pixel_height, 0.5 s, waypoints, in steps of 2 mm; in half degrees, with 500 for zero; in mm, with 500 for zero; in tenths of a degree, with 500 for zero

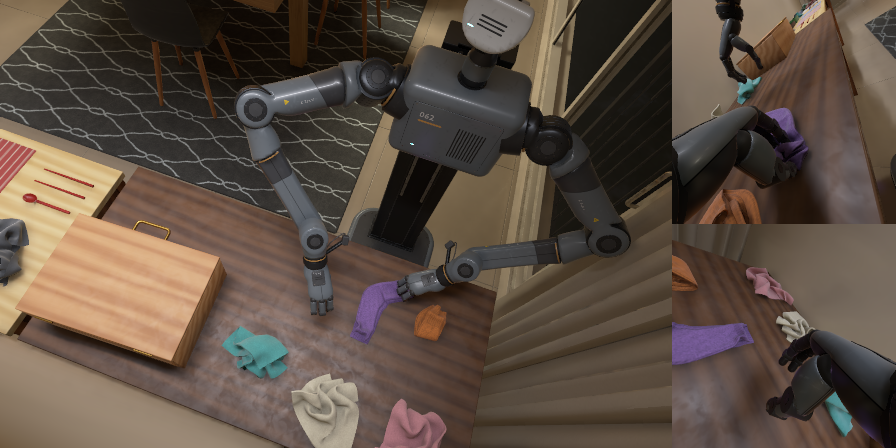R 52 1174 358, 0 100 -2, 17 -2 -98, 52, tips 17 13 124, 27 81 125, 6 81 125, -16 81 121. L 327 1255 415, -12 99 -2, 97 13 22, 20, tips 17 -29 124, 25 -68 124, 6 -64 125, -14 -61 121. Base. Camera 2074, 7 89 45, 100 -8 0

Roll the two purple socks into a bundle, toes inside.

R322296450500500500499t500500500i500500500m500500500r500500500 L407288409499500504497t500502500i501499500m500511500r501511500 B500500500
